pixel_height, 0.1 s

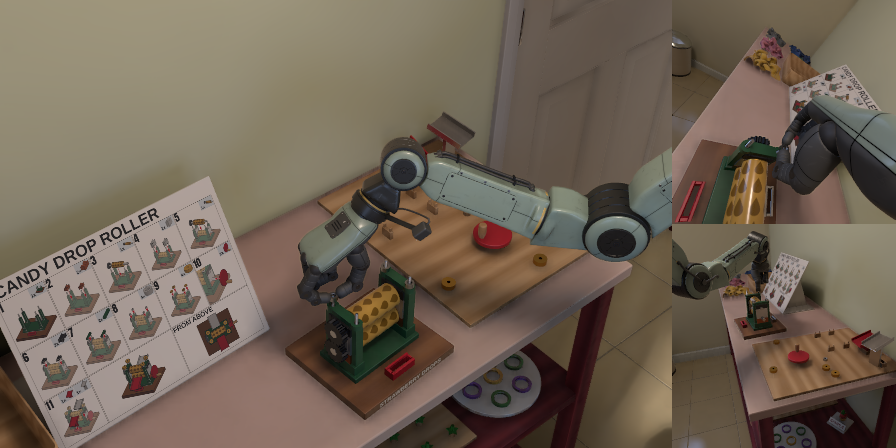R -7 1200 1194, -3 100 -2, -92 -3 -39, 2, tips 22 41 128, 24 69 130, 8 54 76, -13 52 68. Base. Camera 1358, 0 66 75, 100 0 0

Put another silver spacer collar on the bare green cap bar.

R330298157500500500498t501511495i502488493m500500500r500500500 B500500500
